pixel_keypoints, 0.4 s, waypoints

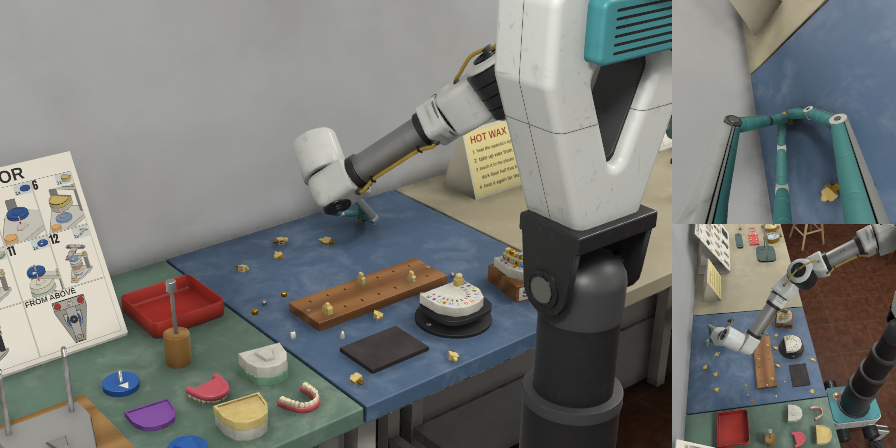R 50 -22 2072, 27 32 91, -23 94 -26, 1, tips 0 0 197, 10 5 199, -9 0 197. Base. Camera 869, -1 -91 -42

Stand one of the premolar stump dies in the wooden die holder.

R509448500526475499524486500t500500500i492496497m507501499
